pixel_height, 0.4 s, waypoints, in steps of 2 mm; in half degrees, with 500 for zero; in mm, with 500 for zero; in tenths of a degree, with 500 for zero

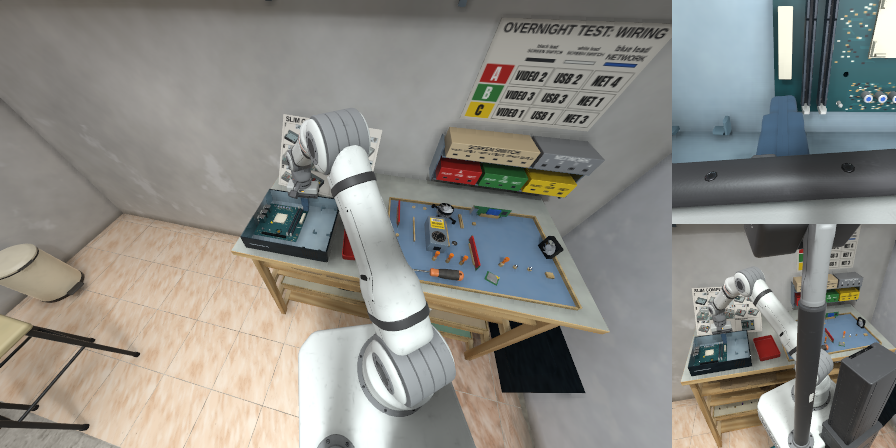R -120 650 637, 0 100 -1, -99 1 12, 0. Base. Camera 1536, 0 76 64, 100 0 0

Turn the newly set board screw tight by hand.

R305207440500489500500 B501500500
